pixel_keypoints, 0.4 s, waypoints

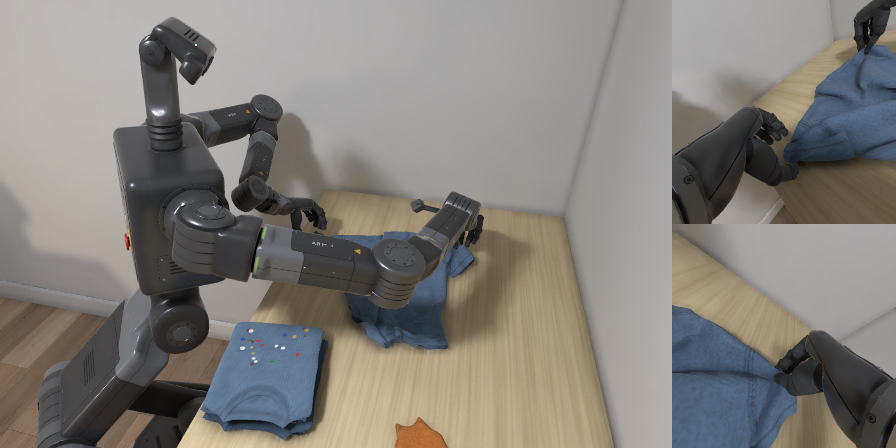R 313 46 1317, 7 74 67, 38 -64 67, 0, tips 16 39 125, 22 51 126, 6 49 126, -13 47 121, -28 49 109. L -60 22 1367, 37 79 48, -65 59 -48, 47, tips 15 -16 124, 21 -78 126, 4 -78 125, -13 -78 122, -27 -80 109. Base. Camera 791, -1 -84 -54

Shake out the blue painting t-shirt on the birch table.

R623472500t505539478i497478490m499488493r500500500l500500500 L468439492470507492487485500t500500500i500499500m500500500r500500500l500500500 B500500500
